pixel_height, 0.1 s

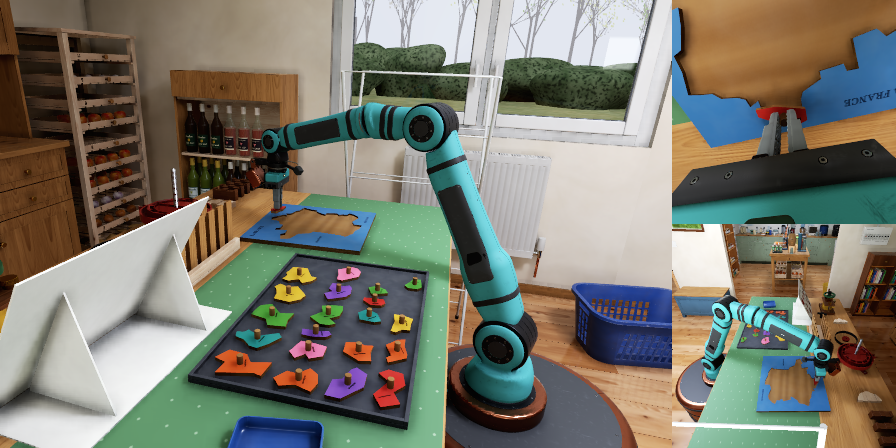R -187 465 1491, 0 100 0, -24 0 -97, 10. Camera 527, 1 33 94, 100 -4 0

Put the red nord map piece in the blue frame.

R277205055500500500490
